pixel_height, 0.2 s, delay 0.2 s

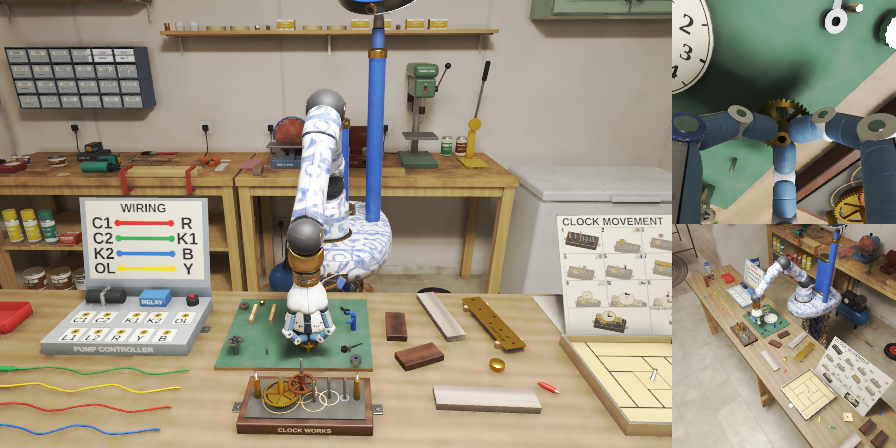R -64 598 786, 0 100 -1, 12 -1 -99, 9, tips 0 -14 132, 10 6 132, -10 6 133. Base. Camera 651, 0 38 93, 100 0 0

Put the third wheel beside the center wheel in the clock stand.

R307328081500500500491t500504498i497498497m504496497 B500500500
